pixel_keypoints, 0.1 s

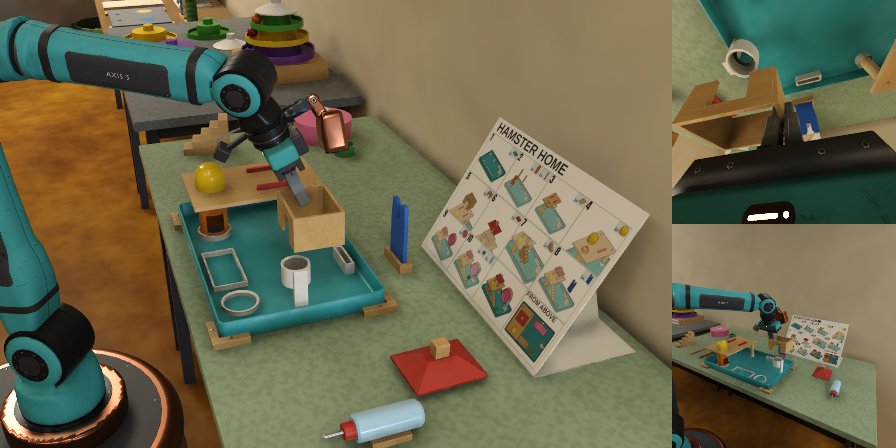R -59 -46 1200, 36 76 55, -31 -46 84, 4. Base. Camera 739, 0 -88 -48

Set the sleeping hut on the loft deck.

R426349552456435552453429547 B500500500
